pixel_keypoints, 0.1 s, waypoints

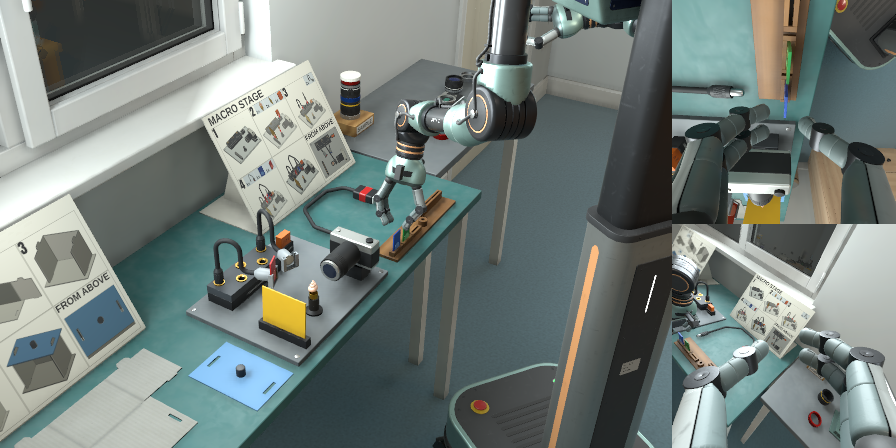R 416 -444 1800, -97 18 16, -7 -84 54, 30, tips 0 -24 146, 12 23 146, -12 23 147. L 134 -8 1712, -14 93 35, 84 30 -45, 28, tips 0 23 145, 12 -22 147, -12 -22 147. Base. Camera 1744, 0 -84 -55

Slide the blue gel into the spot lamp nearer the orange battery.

R730195500680226499676199501t500500500i500500500m500500500 L570415501571499500549487501t500501500i500500500m500500500 B500500500
